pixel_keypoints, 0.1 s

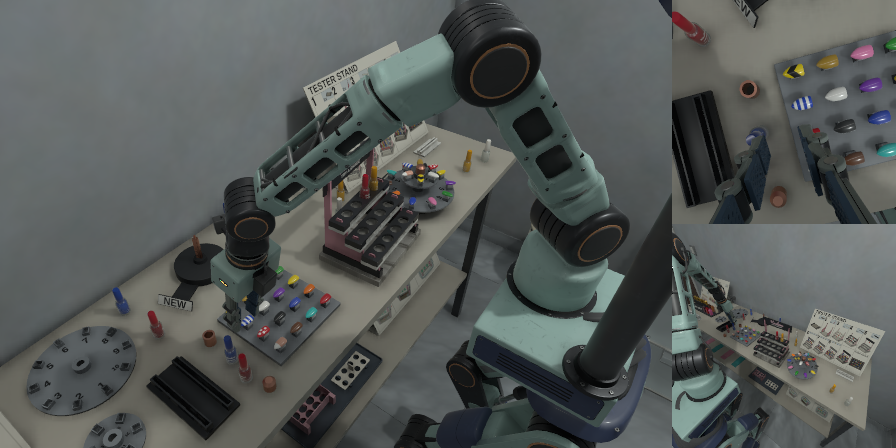R -166 160 866, -17 64 75, 61 -53 59, 33. Base. Camera 796, 0 -76 -65

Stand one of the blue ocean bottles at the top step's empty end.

R398594487386664487408635488 B500500500
